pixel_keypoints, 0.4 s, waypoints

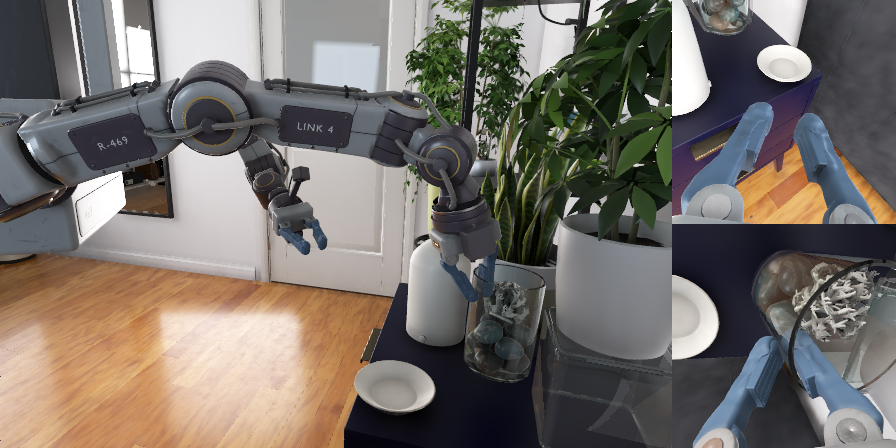R 181 83 537, 29 91 29, 95 -32 6, 3. L -41 33 723, 51 56 -66, -86 23 -46, 16. Base. Camera 1023, 1 -96 -27

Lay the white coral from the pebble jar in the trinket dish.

R532440673548557645559554632 L446472500 B500500500
